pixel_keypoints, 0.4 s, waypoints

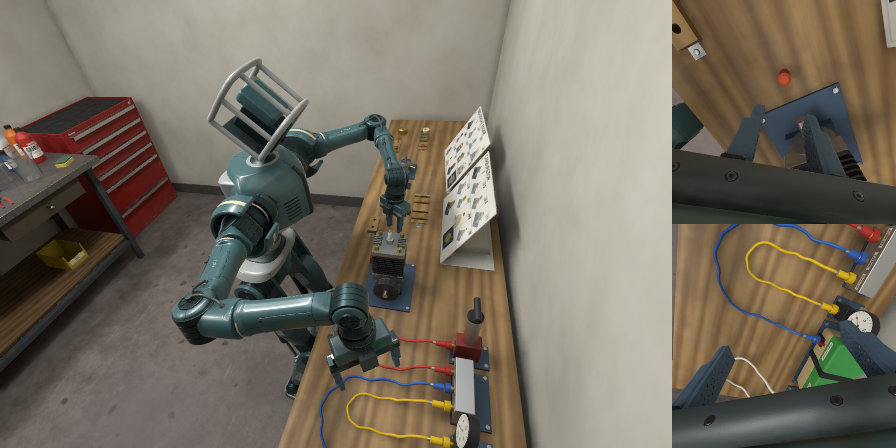R 66 300 706, 20 78 59, 93 -34 13, 110. L 217 8 1287, 9 77 63, 60 46 -65, 40. Base. Camera 992, -9 -77 -63

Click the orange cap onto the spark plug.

R522666500 L560501569565540567552531563 B500500500
